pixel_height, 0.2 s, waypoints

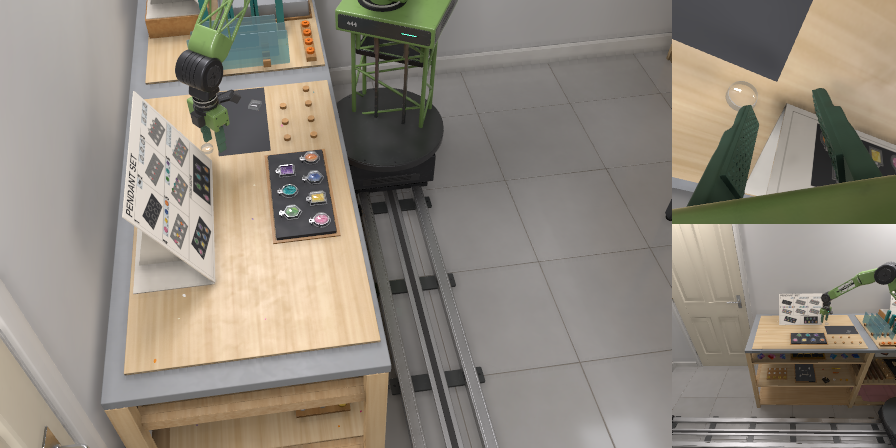R -363 1297 1434, 1 100 0, 72 -1 -69, 50. Base. Camera 1359, -2 75 66, 100 3 0

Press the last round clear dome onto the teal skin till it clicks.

R206141048501489501500 B500500500
